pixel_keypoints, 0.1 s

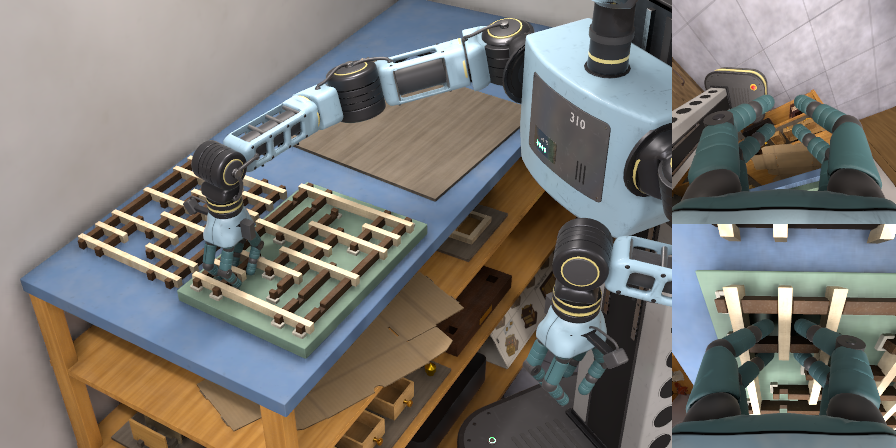R -175 82 1693, 5 80 60, 55 -52 65, 20, tips 18 -18 131, 19 19 130, -19 19 130, -19 -19 131. L 306 212 1301, 5 80 60, -88 32 -35, 20, tips 19 18 131, 19 -18 131, -19 -18 131, -19 18 131. Base. Camera 1911, -6 -80 -60

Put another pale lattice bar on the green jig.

R391481498393573499405557497t500503500i500496499m500495499r500506499 L735636500714743500738726500t500499500i500500500m500501500r500500500 B500500500
